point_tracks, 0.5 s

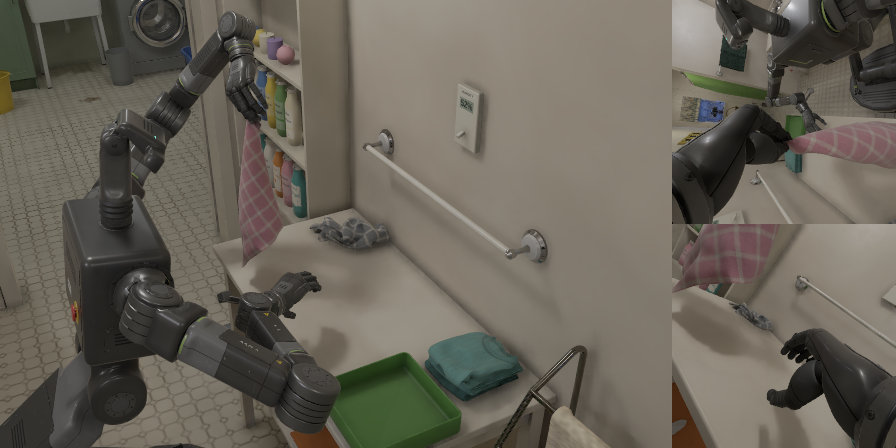R -90 184 1690, 30 45 84, 38 -86 33, 61, tips 15 9 124, 21 84 125, 4 84 125, -13 85 122, -28 86 109. L -197 -260 1688, 46 83 31, 32 -48 82, 0, tips 12 -51 122, 23 -52 126, 4 -54 127, -13 -47 122, -28 -49 109. Base. Camera 1841, -2 -86 -50
0: (279.3, 280.1, 1.589)
1: (290.8, 314.4, 1.677)
2: (304.2, 284.3, 1.703)
3: (0.015, 0.009, 0.124)
4: (0.021, 0.084, 0.125)
5: (0.004, 0.084, 0.125)
6: (-0.013, 0.085, 0.122)
7: (-0.028, 0.086, 0.109)
10: (228.0, 70.2, 1.651)
11: (255.0, 113.6, 1.696)
12: (251.5, 116.6, 1.680)
13: (0.012, -0.051, 0.122)
14: (0.023, -0.052, 0.126)
15: (0.004, -0.054, 0.127)
16: (-0.013, -0.047, 0.122)
17: (-0.028, -0.049, 0.109)
base: (0.000, 0.000, 0.000)

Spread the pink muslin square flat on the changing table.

0: (279.2, 280.0, 1.589)
1: (290.7, 314.4, 1.676)
2: (304.2, 284.3, 1.703)
4: (0.021, 0.085, 0.125)
5: (0.004, 0.085, 0.125)
6: (-0.013, 0.084, 0.121)
10: (228.0, 70.2, 1.651)
11: (255.0, 113.6, 1.696)
12: (251.5, 116.5, 1.680)
13: (0.019, -0.074, 0.109)
14: (0.019, -0.032, 0.117)
15: (0.005, -0.042, 0.121)
